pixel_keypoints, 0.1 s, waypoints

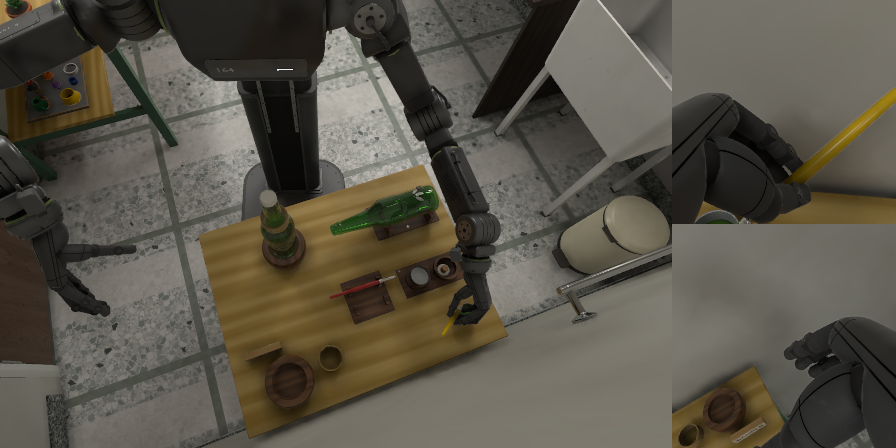R -327 83 578, 74 32 60, -40 92 0, 81, tips 13 -10 103, 18 89 104, 3 90 105, -11 90 102, -24 88 86. L 265 205 860, -52 72 46, -67 -68 31, 6, tips 14 -28 105, 19 -47 106, 4 -47 105, -11 -47 103, -23 -42 92. Base. Camera 998, 2 -36 -93

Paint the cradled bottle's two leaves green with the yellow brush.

R182549500 L673586506629637490637647494t500487496i499508498m500502499r500502499l500500500 B500500500
